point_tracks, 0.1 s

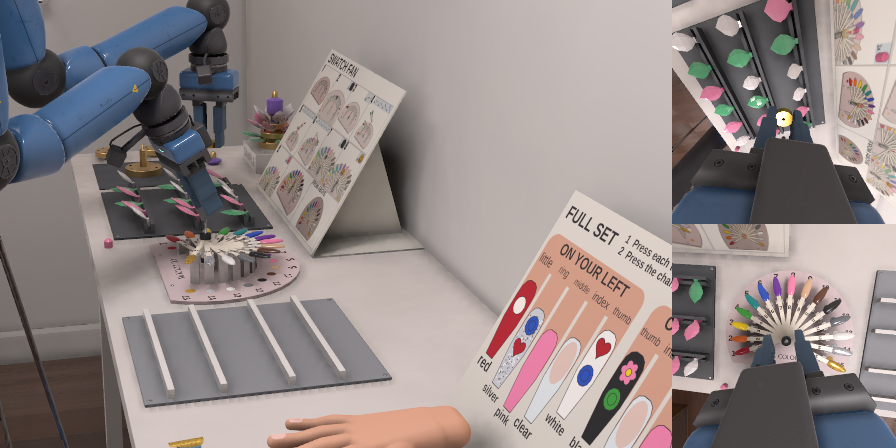R -196 -35 1696, 36 80 49, 51 27 -82, 31. L -222 -149 1978, -2 95 31, 99 7 -15, 22. Base. Camera 594, 1 -95 -31
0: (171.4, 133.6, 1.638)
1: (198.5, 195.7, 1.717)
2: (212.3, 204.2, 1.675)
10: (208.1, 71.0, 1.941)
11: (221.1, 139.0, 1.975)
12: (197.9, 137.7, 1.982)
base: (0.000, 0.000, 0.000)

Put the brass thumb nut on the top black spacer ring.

0: (174.7, 122.9, 1.623)
1: (200.5, 187.3, 1.701)
2: (214.3, 195.6, 1.659)
10: (207.9, 73.0, 1.930)
11: (214.8, 141.0, 1.966)
12: (203.6, 140.5, 1.968)
